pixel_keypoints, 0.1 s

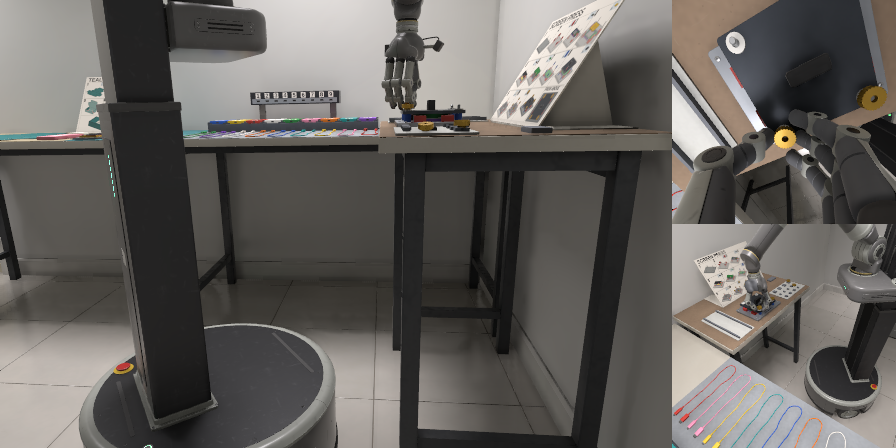R 195 -346 1256, 2 97 26, -57 22 -79, 25, tips 0 -24 176, 30 15 176, 0 24 179, -30 14 176. Base. Camera 909, -2 -97 -26

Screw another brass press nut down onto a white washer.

R569248500572315491564316509t500509496i500500500m500486496r500500500 B500500500
